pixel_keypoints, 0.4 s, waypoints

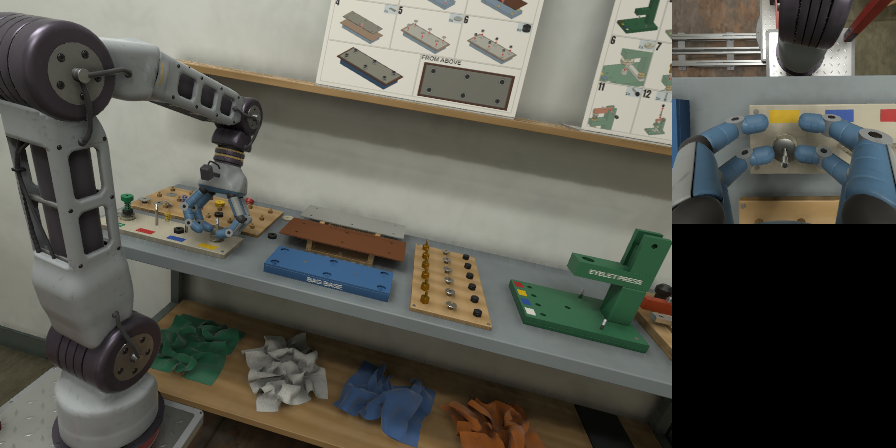R -252 24 821, -22 98 3, -97 -22 13, 29, tips 18 -23 131, 18 22 130, -18 18 128, -18 -19 127. Base. Camera 379, 15 -92 -36

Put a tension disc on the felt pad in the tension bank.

R385397491386488495361479494t500500500i500500500m500501500r500498501 B500500500
